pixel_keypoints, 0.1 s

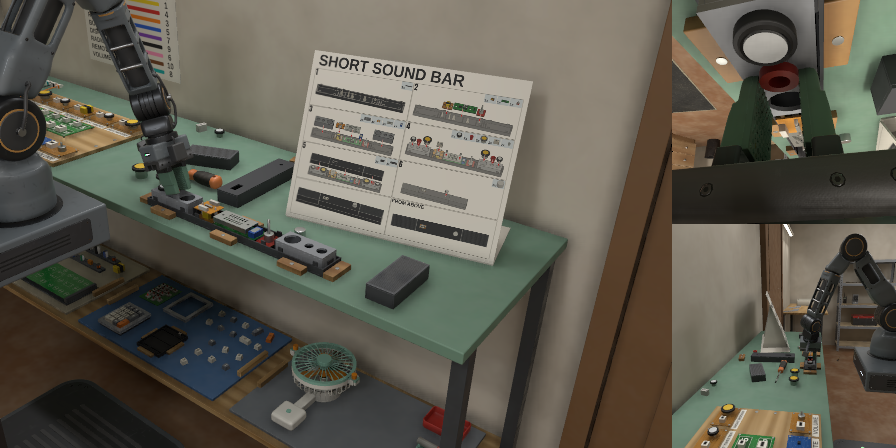R -348 -82 1513, 24 93 26, 59 -35 73, 22. Base. Camera 695, 4 -89 -46

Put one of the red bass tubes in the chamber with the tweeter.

R325365500331449497351437504
